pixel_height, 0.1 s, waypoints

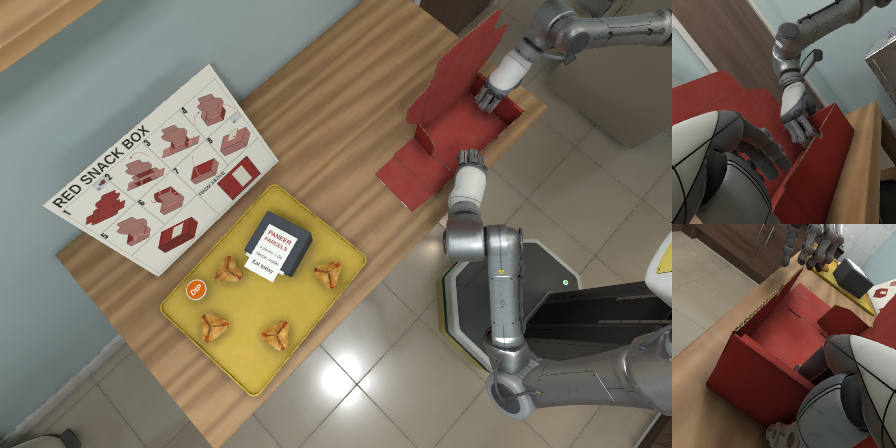R 429 923 582, -1 100 -1, -73 -1 -68, 3, tips 17 41 132, 23 60 133, 7 61 133, -11 61 131. L 317 862 344, 11 87 49, -20 50 -84, 64, tips 12 -11 134, 25 -91 135, 6 -91 135, -11 -92 131. Base. Camera 939, 0 97 25, 100 0 0

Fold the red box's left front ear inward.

R488107001501501499497t504533484i499483493m500494497r500496499 L464176077500499500501t500500500i500500500m500500500r500500500 B500500500
